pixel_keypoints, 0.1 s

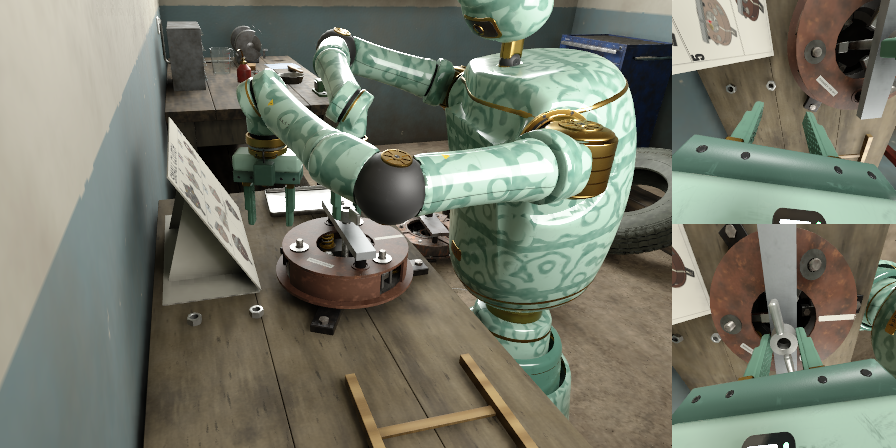R 21 -26 1003, -2 90 44, 90 -18 40, 34. L -115 -12 891, -1 90 44, 100 4 -6, 56. Base. Camera 582, 2 -90 -44

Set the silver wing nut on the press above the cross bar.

R511394501494485497525476505 L432391500 B500500500
